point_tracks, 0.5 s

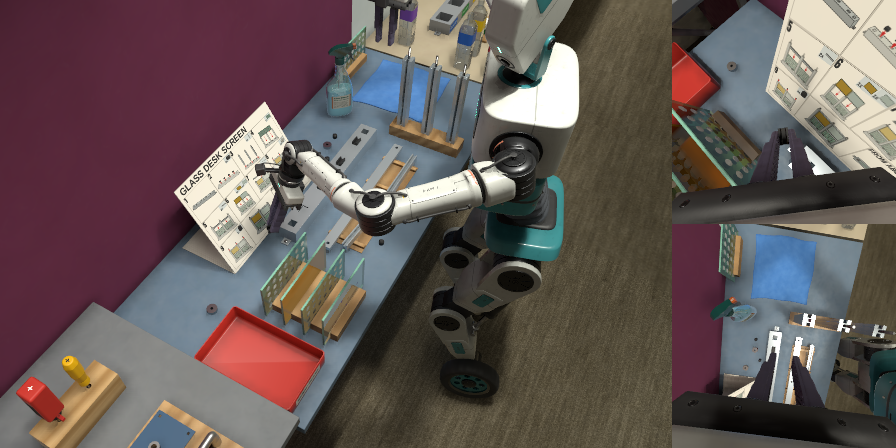R 143 -541 1732, 1 64 77, 87 37 -32, 28. L -175 2 1655, -31 70 64, -38 -71 59, 17. Base. Camera 2108, -1 -64 -77
0: (386.3, -0.4, 1.640)
1: (376.5, 35.5, 1.740)
2: (391.3, 40.0, 1.725)
10: (283.4, 192.1, 1.578)
11: (270.3, 219.0, 1.666)
12: (274.5, 228.5, 1.644)
base: (0.000, 0.000, 0.000)

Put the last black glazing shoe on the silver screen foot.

0: (386.3, -0.4, 1.640)
1: (376.5, 35.5, 1.740)
2: (391.4, 40.0, 1.725)
10: (297.3, 166.8, 1.618)
11: (286.5, 200.3, 1.691)
12: (291.1, 204.1, 1.682)
